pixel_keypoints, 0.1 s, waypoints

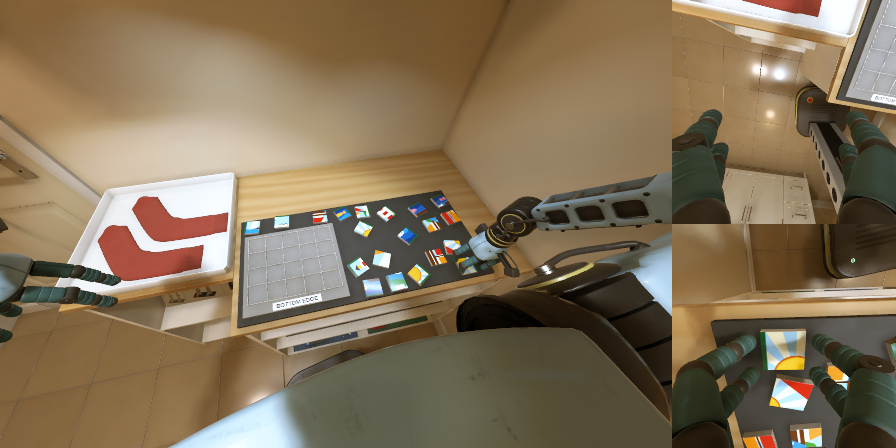R 387 111 647, 0 58 82, -98 15 -11, 51, tips 19 -33 131, 19 34 131, -19 34 131, -19 -34 131. L -421 124 340, 0 58 82, 93 -30 21, 112, tips 19 66 131, 19 -66 131, -19 -66 131, -19 66 131. Base. Camera 632, 0 -58 -82

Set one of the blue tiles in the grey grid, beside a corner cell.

R654527514640556511622561512t500506500i500494500m500494500r500506500 L126574500 B500500500
